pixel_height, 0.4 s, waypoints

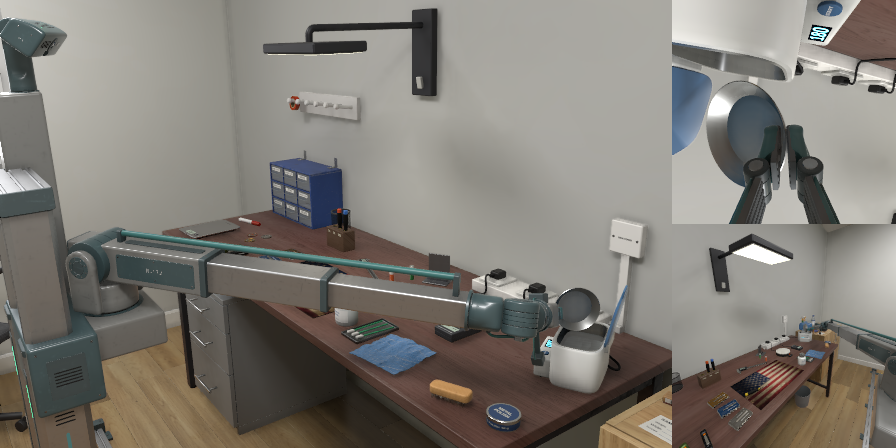R 479 626 1335, 57 32 76, -82 20 53, 5. Base. Camera 786, -1 28 96, 100 3 0

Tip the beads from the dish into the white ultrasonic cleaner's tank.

R554314158517502499495 B500500500
